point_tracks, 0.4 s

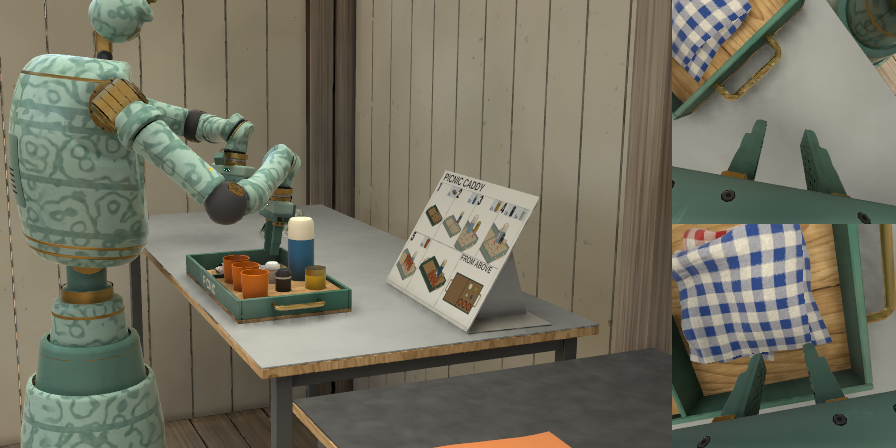R -157 59 2284, -13 98 14, -38 -18 91, 39. L -277 -32 2421, -11 99 4, -84 -11 53, 36. Base. Camera 556, 0 -98 -19
0: (276.4, 198.6, 2.267)
1: (274.4, 249.7, 2.257)
2: (266.6, 244.8, 2.310)
10: (232.5, 164.5, 2.417)
11: (219.2, 209.6, 2.436)
12: (236.2, 211.9, 2.406)
base: (0.000, 0.000, 0.000)

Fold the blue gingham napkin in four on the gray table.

0: (274.5, 205.6, 2.269)
1: (272.6, 256.6, 2.259)
2: (264.9, 251.5, 2.313)
10: (232.5, 164.5, 2.416)
11: (219.2, 209.6, 2.435)
12: (236.2, 211.9, 2.406)
